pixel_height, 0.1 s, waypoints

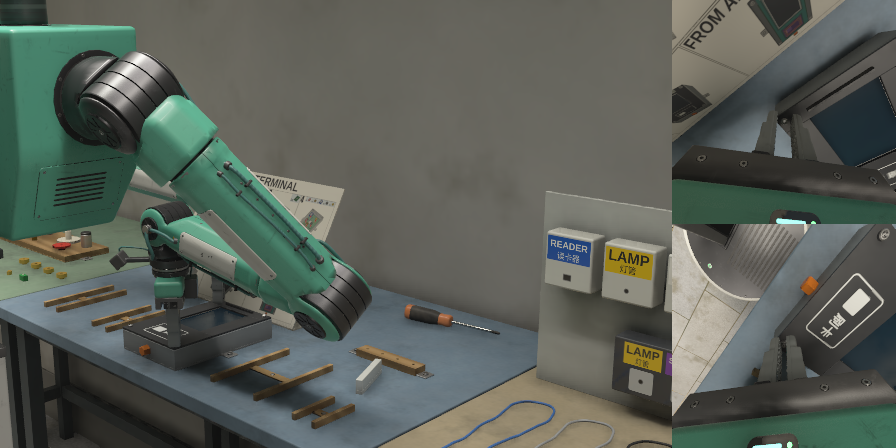R -287 581 1552, 1 100 1, -8 -1 100, 7. L -239 582 1801, 0 100 0, -2 0 -100, 17. Base. Camera 638, 0 23 97, 100 0 0

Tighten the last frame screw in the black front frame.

R174339055499500500493 L218294056501391500500 B500500500
